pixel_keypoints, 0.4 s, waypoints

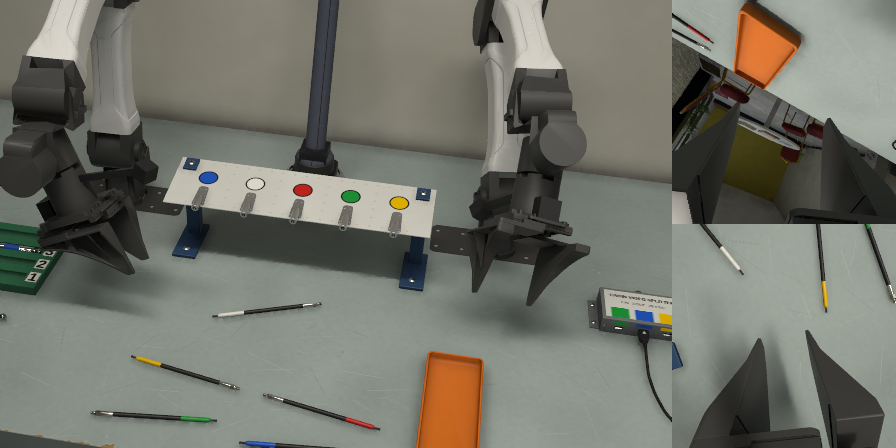R -265 46 1225, 35 88 33, -26 43 -87, 38. L 217 86 1205, -21 97 -15, 95 24 22, 75. Camera 1685, 4 -80 -60

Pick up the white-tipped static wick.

R340474490373554516372596520
